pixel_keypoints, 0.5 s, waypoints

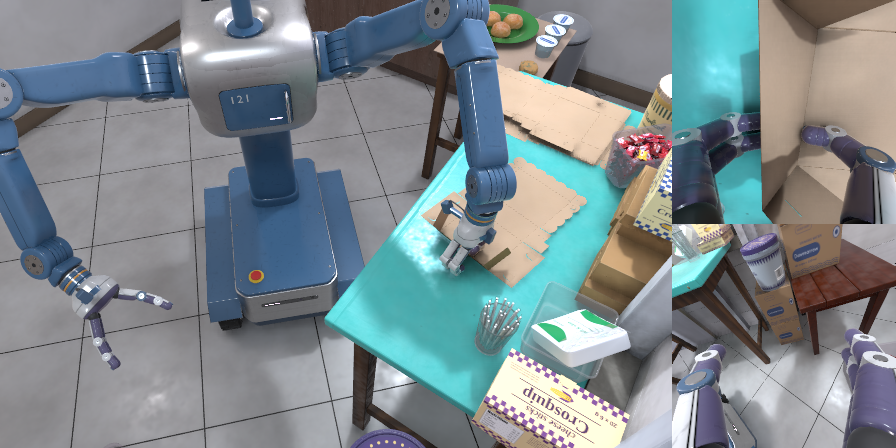R -399 220 1035, 75 66 7, -62 74 -27, 126, tips 0 -75 146, 12 74 147, -12 74 147. L 276 79 1102, -2 65 76, 75 -49 44, 34, tips 0 26 128, 12 -25 130, -12 -25 131. Camera 1618, -2 -62 -78

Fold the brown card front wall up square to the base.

R258604500329619500277705500 L647490514632547501620558496t500496499i500504499m500505498
